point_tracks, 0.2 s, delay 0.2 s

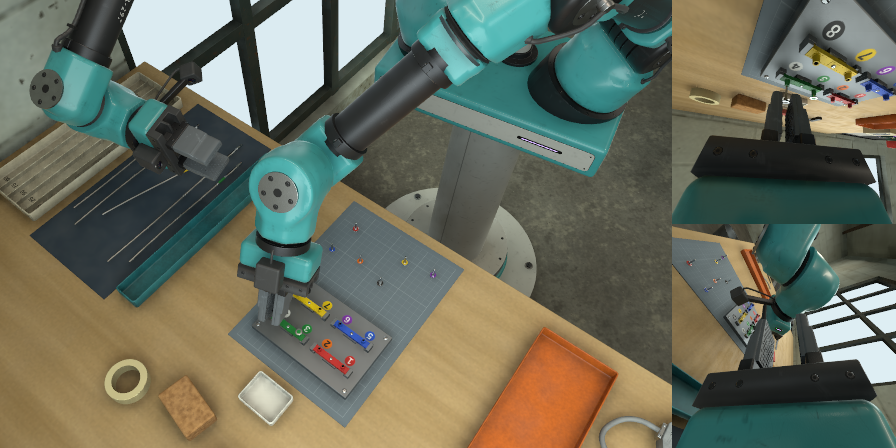R -169 -88 779, 88 40 -27, -8 -42 -90, 30. L -84 115 781, -16 88 45, 95 27 -19, 8. Camera 1630, 0 -56 -83
0: (139.7, 125.2, 0.811)
1: (214.7, 166.8, 0.802)
2: (204.5, 147.2, 0.757)
10: (283.5, 230.3, 0.727)
11: (282.9, 311.0, 0.778)
12: (263.3, 304.9, 0.784)

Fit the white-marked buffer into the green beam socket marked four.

0: (139.7, 125.1, 0.811)
1: (214.7, 166.8, 0.802)
2: (204.5, 147.2, 0.757)
10: (284.0, 233.0, 0.732)
11: (280.4, 312.1, 0.785)
12: (266.7, 307.7, 0.788)
